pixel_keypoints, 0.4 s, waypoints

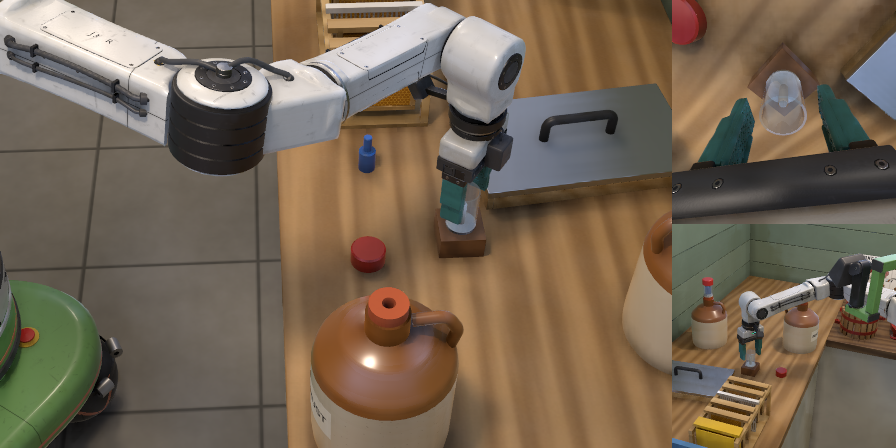R 167 -37 1440, -2 68 73, 54 -61 58, 62. Camera 1115, 1 -68 -73

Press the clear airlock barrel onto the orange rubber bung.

R635358503614484506638437500
